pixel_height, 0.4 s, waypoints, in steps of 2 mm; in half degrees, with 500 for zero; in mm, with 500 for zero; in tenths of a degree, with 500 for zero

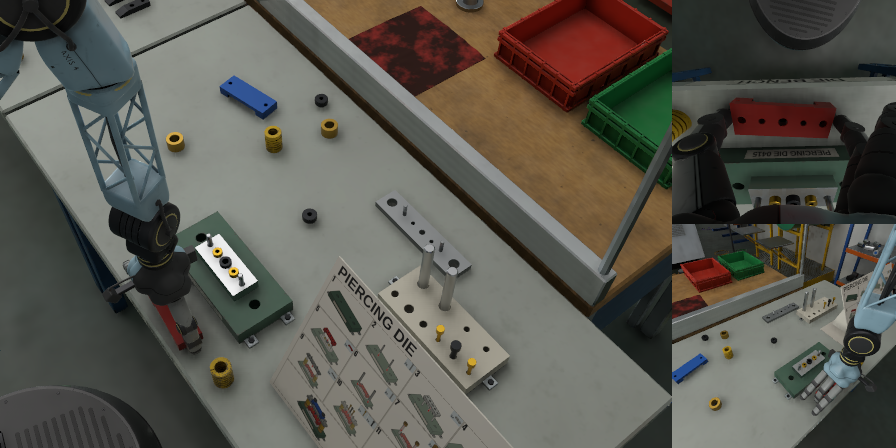R -293 1241 722, -1 100 0, -54 -1 84, 139, tips 0 -82 176, 30 125 157, 0 80 179, -30 125 157. Base. Camera 2118, 0 80 59, 100 0 0

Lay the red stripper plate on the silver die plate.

R172309438500500500489t500502499i500500500m500491499r500499500 B500500500
